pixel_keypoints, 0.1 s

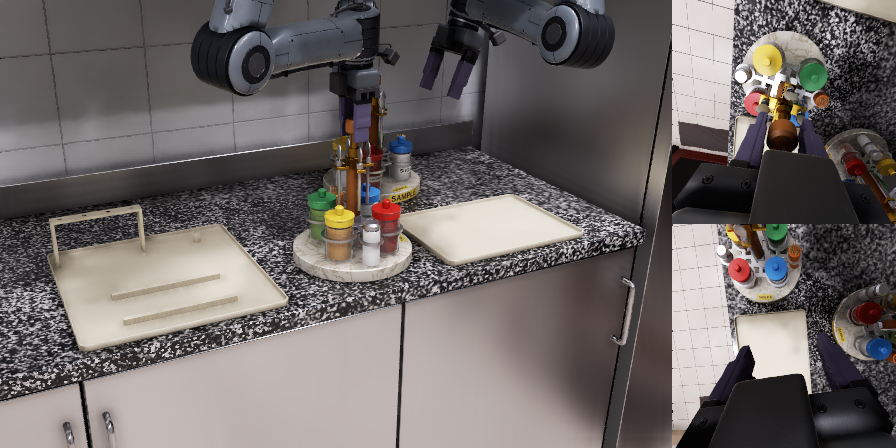R 212 -276 1599, -32 93 19, -52 -34 79, 80. L 34 -172 1480, -1 92 39, -48 -35 81, 41. Base. Camera 1522, 1 -92 -39

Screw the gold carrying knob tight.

R624210500 L518267500511358496523366504
